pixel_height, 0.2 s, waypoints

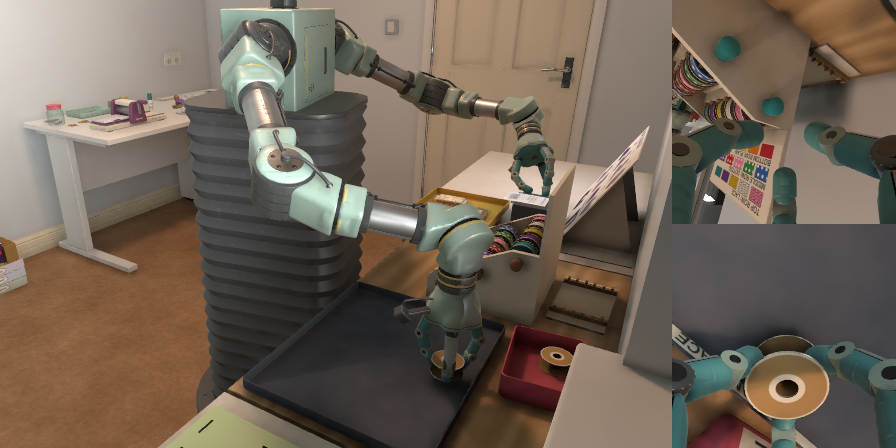R 189 558 724, 0 100 0, 21 0 98, 34, tips 0 -25 145, 22 12 145, -22 12 145. L 494 412 1215, -3 58 -82, 72 58 39, 33, tips 0 25 146, 22 -12 146, -21 -12 146. Base. Camera 594, 0 39 92, 100 -1 0

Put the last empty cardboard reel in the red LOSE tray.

R469333092491532491485t500505499i493497498m507497498 L539186182501499500501t500500500i500500500m500500500 B500500500
